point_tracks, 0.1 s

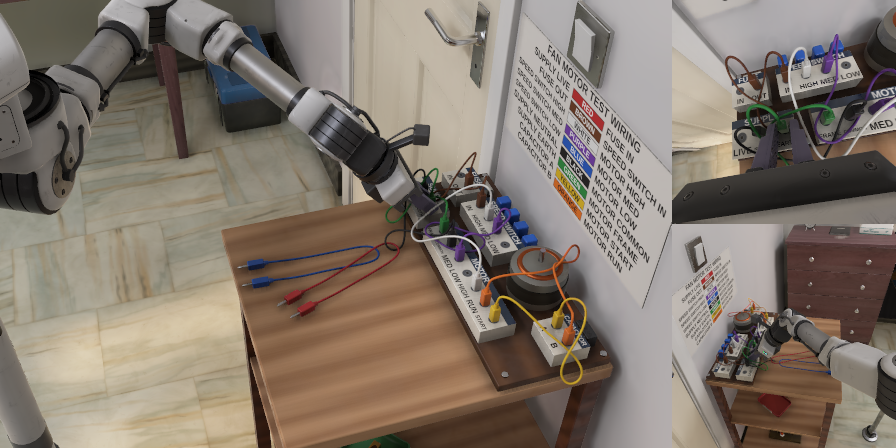R 145 -36 1407, 63 42 65, 28 65 -70, 17. Base. Camera 1802, -1 -74 -68
0: (380.7, 165.8, 1.329)
1: (421.5, 193.3, 1.420)
2: (429.9, 208.1, 1.394)
base: (0.000, 0.000, 0.000)

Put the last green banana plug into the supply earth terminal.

0: (380.8, 165.5, 1.329)
1: (420.6, 191.6, 1.423)
2: (430.7, 209.6, 1.391)
